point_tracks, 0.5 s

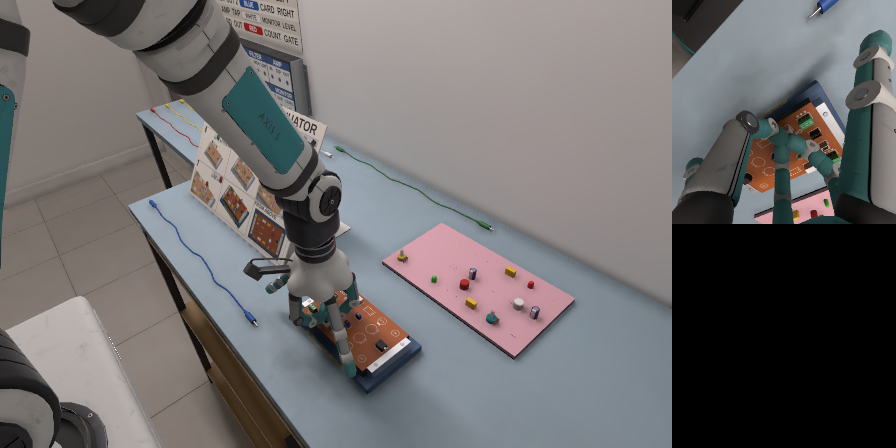R -19 156 718, 7 79 61, 78 -42 46, 0, tips 0 -6 133, 109 -36 133, 6 5 134, -6 5 134, -110 -36 132. Base. Camera 1403, -7 -79 -61
0: (316.8, 264.1, 0.644)
1: (318.5, 319.9, 0.713)
2: (328.1, 313.6, 0.723)
3: (0.000, -0.006, 0.133)
4: (0.109, -0.036, 0.133)
5: (0.006, 0.005, 0.134)
6: (-0.006, 0.005, 0.134)
7: (-0.110, -0.036, 0.132)
base: (0.000, 0.000, 0.000)

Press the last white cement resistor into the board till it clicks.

0: (317.1, 271.1, 0.651)
1: (318.8, 325.8, 0.720)
2: (328.2, 319.5, 0.729)
3: (0.000, -0.004, 0.132)
5: (0.003, 0.004, 0.132)
6: (-0.002, 0.003, 0.132)
7: (-0.106, -0.035, 0.134)
